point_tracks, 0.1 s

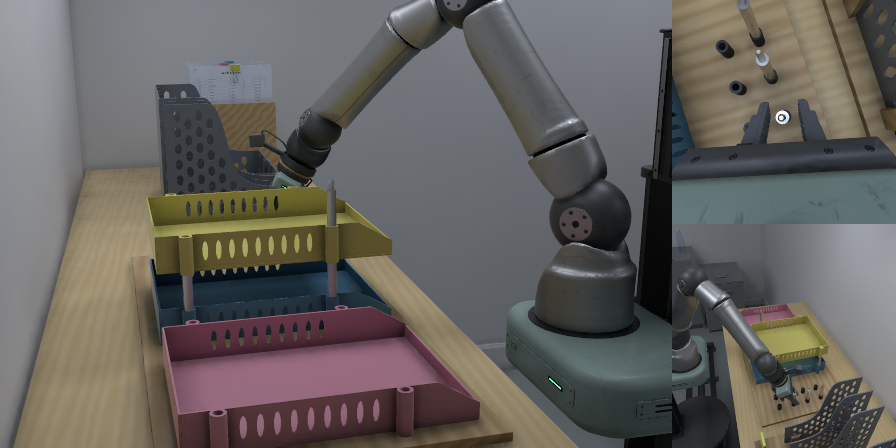R -141 14 1594, -51 83 22, 0 -25 97, 34. Camera 468, -1 -97 -25
0: (290.8, 175.2, 1.568)
1: (257.0, 234.2, 1.568)
2: (259.6, 226.7, 1.620)

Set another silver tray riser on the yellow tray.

0: (290.8, 174.8, 1.567)
1: (257.8, 231.4, 1.584)
2: (258.8, 228.6, 1.603)
